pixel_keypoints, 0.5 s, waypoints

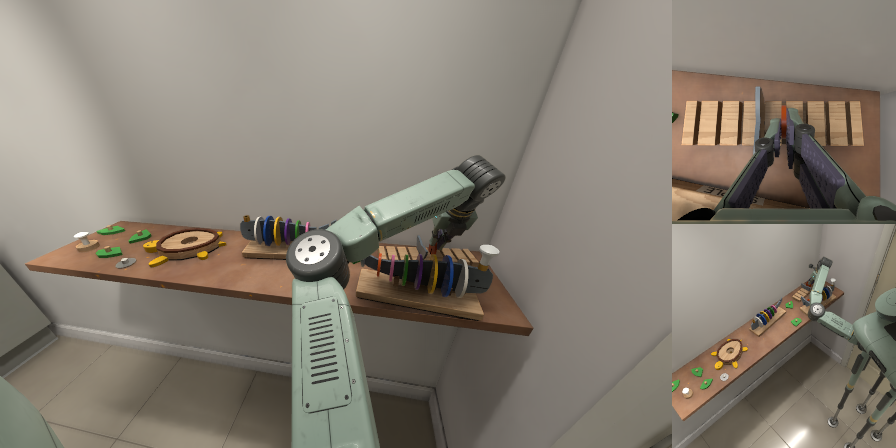R 294 49 655, 3 58 82, 100 3 -5, 5. Base. Head 30 28. Camera 427, 0 -89 -46

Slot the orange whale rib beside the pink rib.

R603442443584488451591489452 B500500500
